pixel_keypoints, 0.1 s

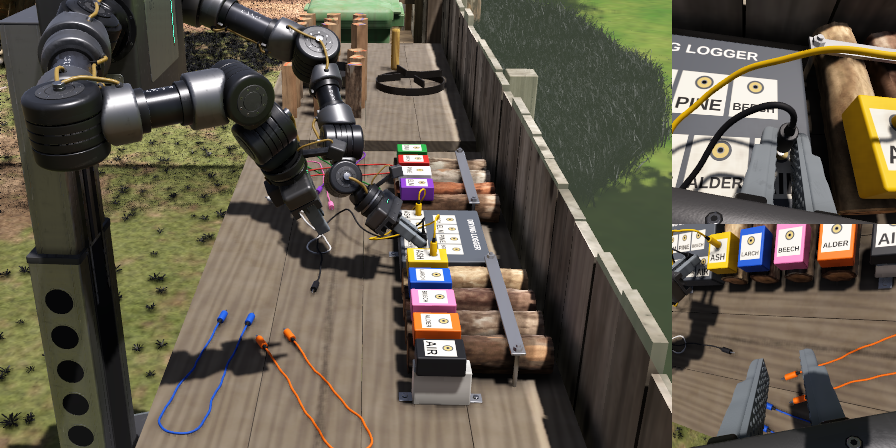R -28 -8 1357, 36 61 71, 26 66 -70, 27. L 177 34 1761, 79 61 10, -20 40 -89, 13. Base. Camera 1701, 0 -91 -42

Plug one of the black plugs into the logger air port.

R452420500 L538474501581529505583523498 B500500500
